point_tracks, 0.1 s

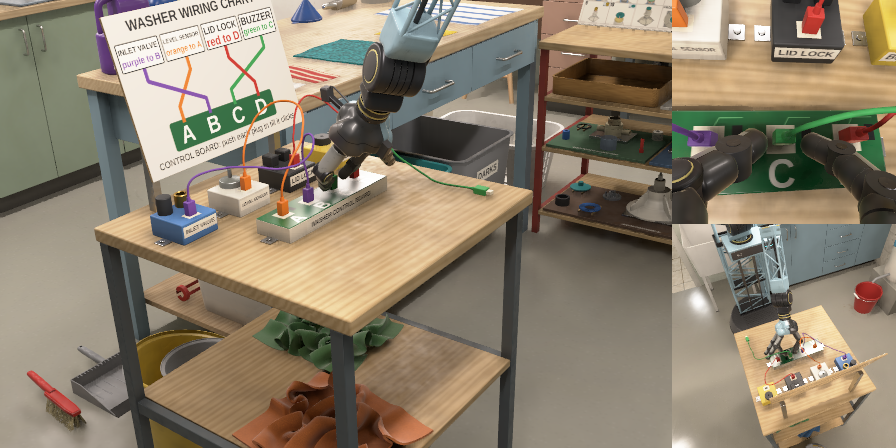R 1 -91 1553, -33 57 75, 67 -41 62, 28, tips 0 -27 176, 30 121 161, 0 25 178, -30 120 161. Base. Camera 619, -5 -91 -41
0: (358.4, 132.3, 1.463)
1: (326.8, 179.3, 1.538)
2: (344.2, 169.5, 1.568)
3: (0.000, -0.027, 0.176)
4: (0.030, 0.121, 0.161)
5: (0.000, 0.025, 0.178)
6: (-0.030, 0.120, 0.161)
base: (0.000, 0.000, 0.000)

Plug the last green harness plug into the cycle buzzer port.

0: (367.9, 128.1, 1.451)
1: (335.6, 176.0, 1.525)
2: (353.0, 166.1, 1.555)
4: (0.030, 0.125, 0.157)
6: (-0.030, 0.124, 0.158)
